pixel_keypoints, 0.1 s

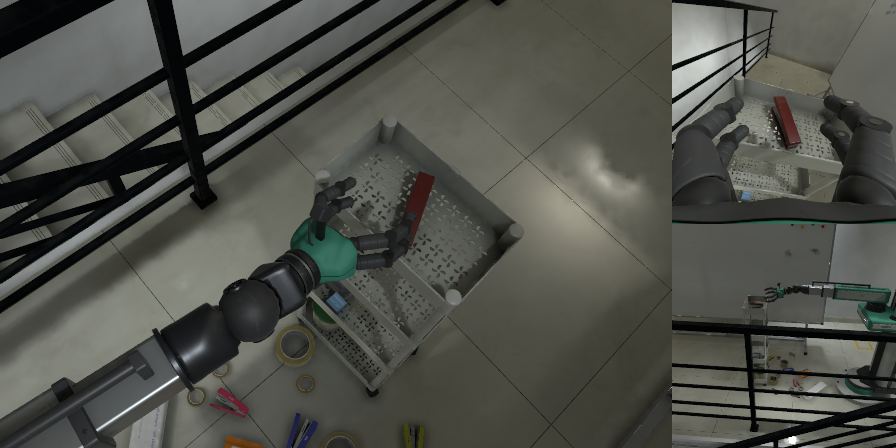R 57 -19 846, 65 -50 57, 76 47 -45, 89, tips 19 -53 147, 18 53 147, -18 53 146, -18 -53 146. Camera 1631, 10 -42 -90

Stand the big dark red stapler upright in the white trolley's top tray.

done
